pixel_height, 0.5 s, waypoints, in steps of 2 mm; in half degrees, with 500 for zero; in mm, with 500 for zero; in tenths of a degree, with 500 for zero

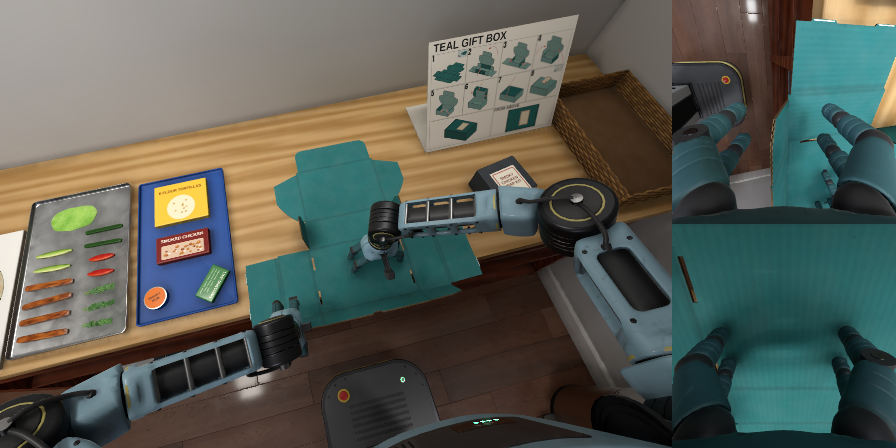R 87 806 274, 0 100 0, -97 0 -23, 108, tips 18 -62 131, 19 62 131, -19 62 131, -19 -62 131. L -115 758 97, -5 97 22, -22 -23 95, 75, tips 18 45 131, 19 -45 131, -19 -45 131, -19 45 131. Base. Camera 1681, -2 91 42, 100 2 0

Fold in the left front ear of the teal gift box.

R374258434500500500496t500502501i500500500m500500500r500503501 L285311457502500500501t500500500i500500500m500500500r500500500
